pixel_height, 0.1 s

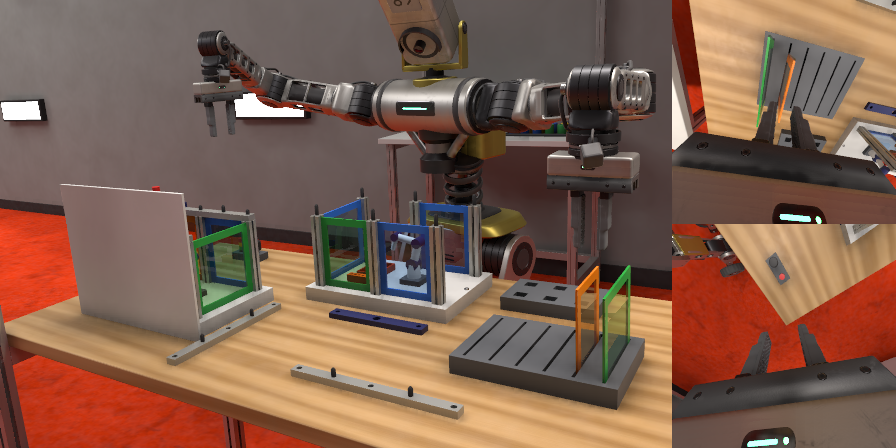R -294 161 1691, 0 100 0, -81 0 -58, 39. L 338 274 917, 0 100 1, -83 -1 56, 20. Base. Camera 477, -2 24 97, 100 7 0

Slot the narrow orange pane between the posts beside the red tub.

R221130315 L589251186499500500500 B500500500
